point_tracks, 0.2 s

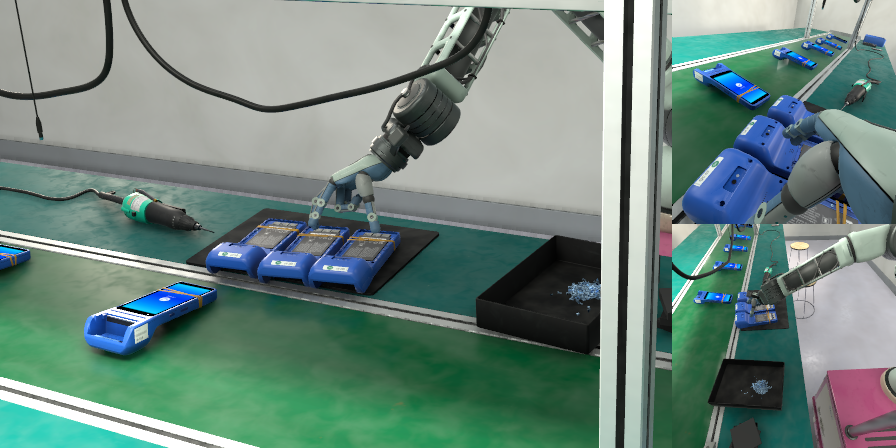R 13 0 1739, -13 98 -12, -94 -8 34, 81, tips 13 -11 103, 20 89 104, 5 90 105, -8 34 56, -18 33 50. Camera 1496, -8 -92 -38
0: (353.4, 147.4, 1.753)
1: (374.3, 225.6, 1.722)
2: (313.5, 220.2, 1.757)
3: (0.013, -0.011, 0.103)
4: (0.020, 0.089, 0.104)
5: (0.005, 0.090, 0.105)
6: (-0.008, 0.034, 0.056)
7: (-0.018, 0.033, 0.050)

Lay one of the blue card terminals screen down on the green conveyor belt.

0: (360.8, 151.3, 1.754)
1: (380.8, 229.9, 1.724)
2: (320.2, 223.6, 1.759)
3: (0.013, -0.010, 0.103)
7: (-0.018, 0.033, 0.051)
